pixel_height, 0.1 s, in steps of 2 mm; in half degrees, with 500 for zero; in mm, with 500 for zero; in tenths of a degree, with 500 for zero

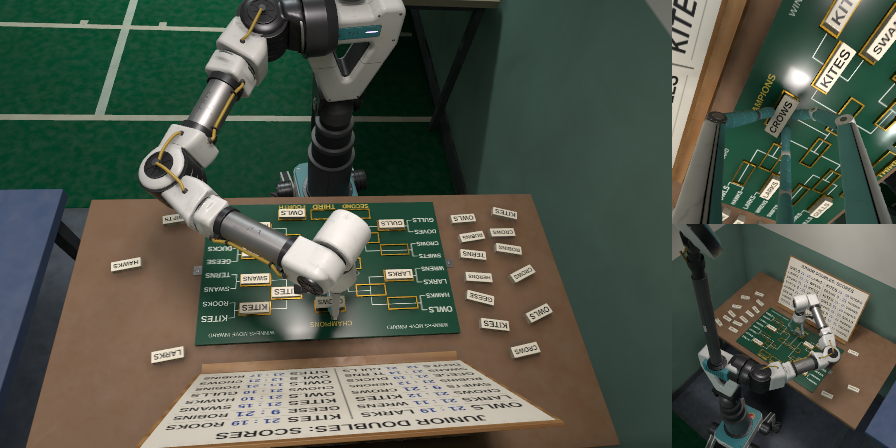R 57 897 319, 0 100 -1, -6 1 100, 25, tips 0 -22 199, 14 11 199, -13 11 198. Base. Camera 1743, 7 87 50, 100 -8 0

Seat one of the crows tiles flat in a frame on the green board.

R330299420503499502485t500509498i495494498m505493498 B500500500
